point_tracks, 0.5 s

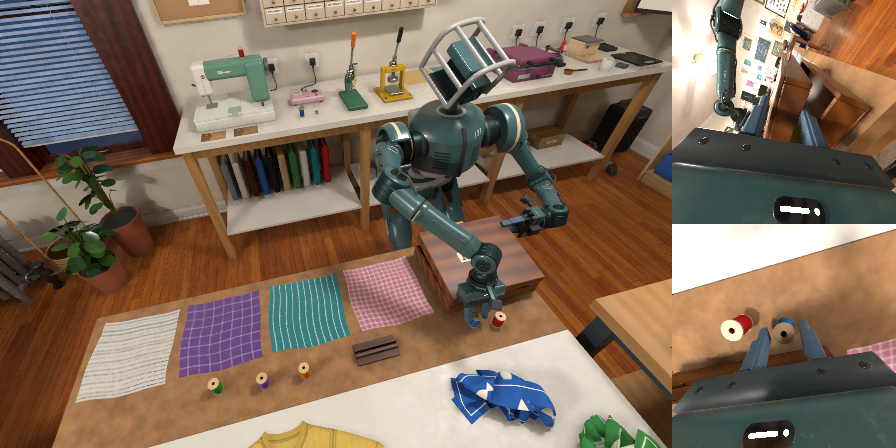R 396 260 888, 11 84 53, -97 20 -12, 40. L 553 14 1047, -97 20 -12, 2 60 80, 40. Base. Camera 864, -6 -72 -69
0: (480.7, 283.6, 0.825)
1: (484.9, 312.6, 0.891)
2: (465.4, 317.6, 0.884)
10: (532.9, 219.9, 1.062)
11: (497.3, 232.3, 1.071)
12: (504.5, 221.7, 1.023)
base: (0.000, 0.000, 0.000)

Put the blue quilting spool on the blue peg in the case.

0: (480.7, 285.4, 0.828)
1: (484.8, 314.1, 0.895)
2: (465.4, 319.2, 0.888)
10: (533.0, 219.8, 1.062)
11: (497.4, 232.2, 1.071)
12: (504.5, 221.6, 1.023)
